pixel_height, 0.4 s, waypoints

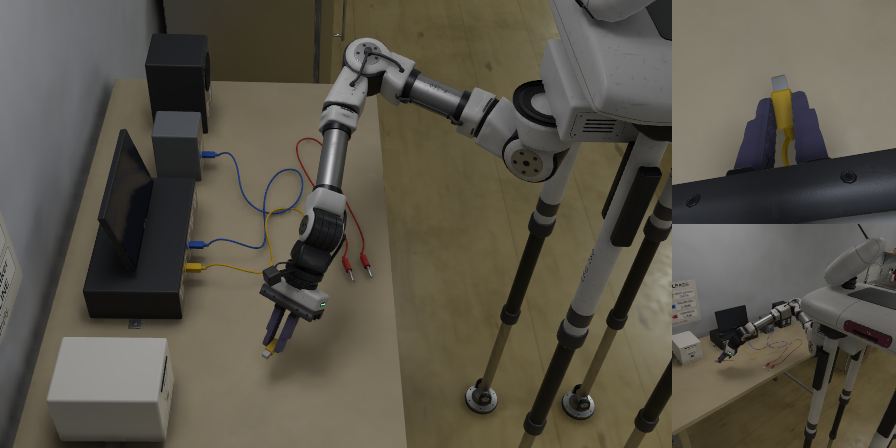R -56 1225 888, -35 78 -52, -83 0 55, 15. Base. Camera 1304, 3 72 70, 100 -4 0

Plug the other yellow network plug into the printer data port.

R246360082499551501493
